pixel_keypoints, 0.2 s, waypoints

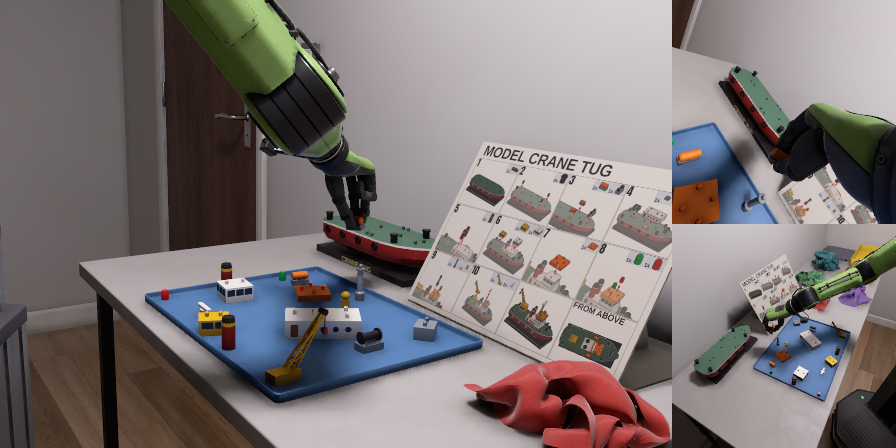R 32 -8 1247, 18 93 32, 50 -37 78, 7, tips 16 35 124, 23 58 125, 8 57 125, -10 42 56. Base. Camera 397, 2 -98 -22

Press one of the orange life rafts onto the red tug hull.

R520375531527480530533474523t502526489i498487495m498487494r500500501 B500500500
